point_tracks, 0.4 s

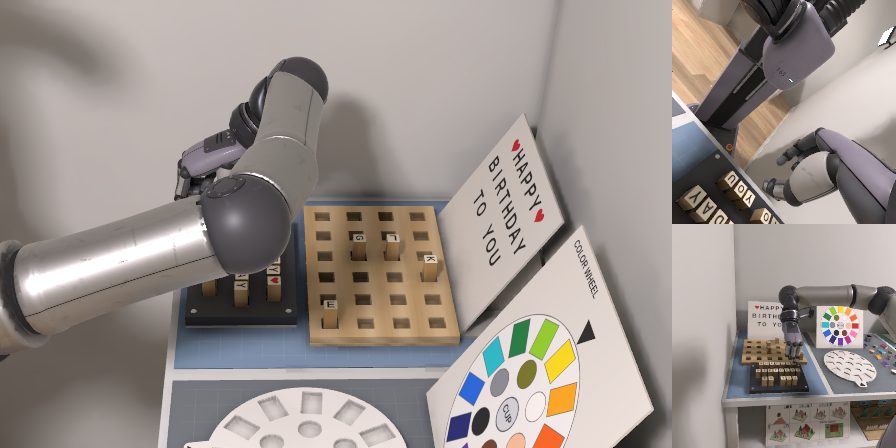R -159 -12 1353, -12 80 59, -99 -6 -12, 12, tips 13 23 105, 12 56 105, 6 38 60, -8 34 55. Base. Camera 927, 4 -80 -60
0: (208.1, 128.6, 1.282)
1: (216.3, 213.6, 1.355)
2: (189.9, 212.1, 1.351)
3: (0.013, 0.023, 0.105)
4: (0.012, 0.056, 0.105)
5: (0.006, 0.038, 0.060)
6: (-0.008, 0.034, 0.055)
base: (0.000, 0.000, 0.000)

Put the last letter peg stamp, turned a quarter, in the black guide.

0: (193.2, 105.6, 1.255)
1: (212.3, 194.4, 1.329)
2: (165.0, 191.5, 1.322)
3: (0.012, 0.006, 0.105)
4: (0.012, 0.072, 0.105)
5: (0.006, 0.038, 0.061)
base: (0.000, 0.000, 0.001)
